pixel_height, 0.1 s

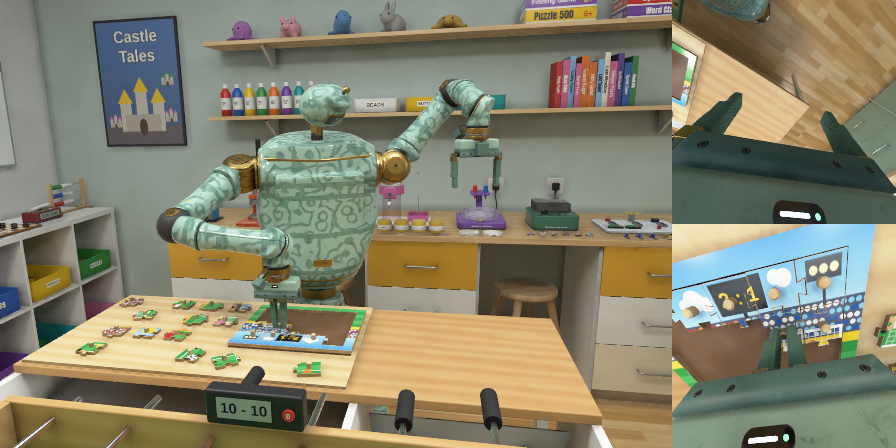R -158 520 1218, 1 100 0, -98 1 18, 10. L 386 196 1409, 0 100 0, 99 0 15, 110. Base. Camera 555, -1 21 98, 100 2 0

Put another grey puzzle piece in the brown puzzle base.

R278323032500501500490 L474182359 B500500500
